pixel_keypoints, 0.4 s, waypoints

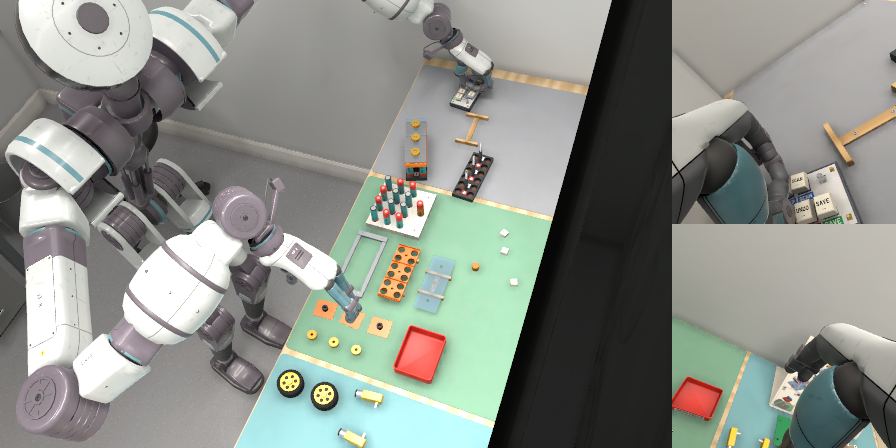R -27 133 1321, 14 56 82, 83 38 -40, 119, tips 21 -14 152, 30 130 154, 6 130 155. L 420 -405 2081, 15 57 81, -92 -22 33, 0, tips 23 -50 131, 28 -64 133, 9 -55 80. Base. Camera 1558, -14 -56 -82

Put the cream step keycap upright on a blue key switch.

R477551500458577500518623501i500500500m500500500 L637254501633298501640300501t505478487i504520487m500499499 B500501500
